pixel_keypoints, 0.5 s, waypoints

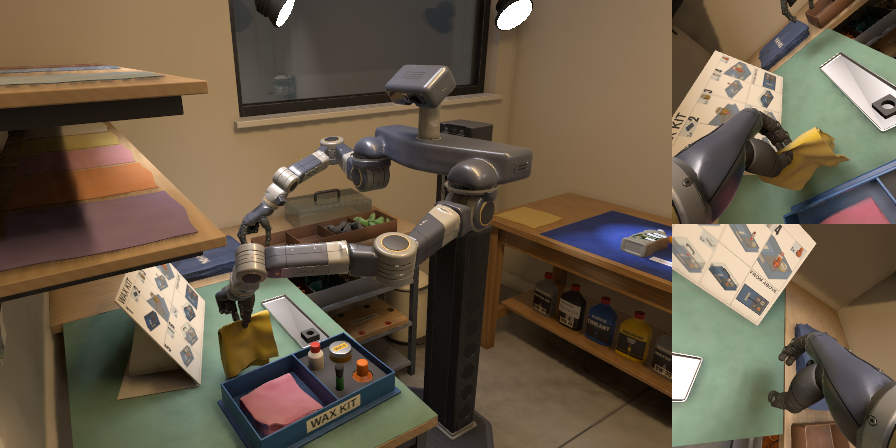R -266 65 1587, 3 94 35, -98 9 -16, 50, tips 15 14 124, 23 79 126, 6 79 125, -9 41 66, -21 39 59. L -226 239 1154, 2 93 37, 57 29 -77, 3, tips 15 -39 123, 23 -57 125, 5 -57 124, -10 -43 56, -22 -42 51. Base. Camera 1576, -3 -94 -35

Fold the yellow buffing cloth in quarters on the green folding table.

R417477500430526499412529500t500500500i500500500m500500500r500500500l500500500 L412596463416663473413658468t503479491i498511495m500511495r499500500l501500500 B500500500
